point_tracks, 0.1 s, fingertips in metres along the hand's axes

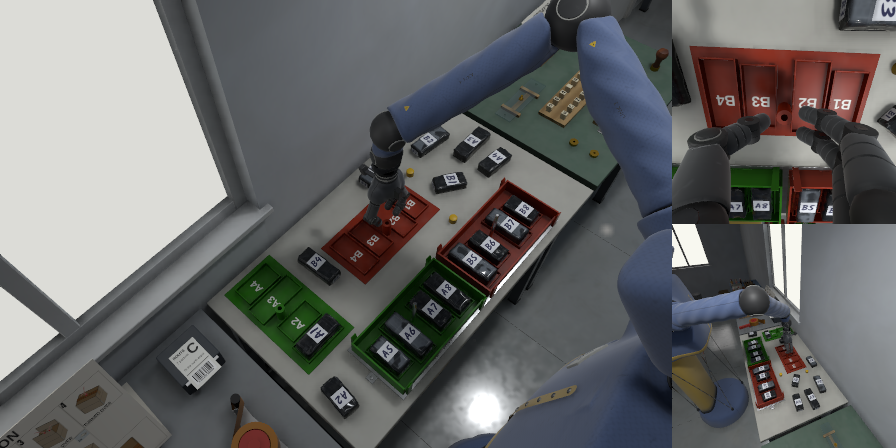R 137 -28 1557, 6 53 84, 70 -62 34, 36, tips 0 -30 177, 15 28 178, -15 28 178. Base. Camera 1402, -6 -53 -84
0: (384.8, 187.6, 1.456)
1: (377.5, 219.2, 1.548)
2: (391.0, 206.8, 1.567)
3 thumb: (0.000, -0.030, 0.177)
4 index: (0.015, 0.028, 0.178)
5 middle: (-0.015, 0.028, 0.178)
base: (0.000, 0.000, 0.000)

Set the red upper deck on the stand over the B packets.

0: (384.7, 188.4, 1.461)
1: (377.4, 219.7, 1.553)
2: (390.5, 207.0, 1.573)
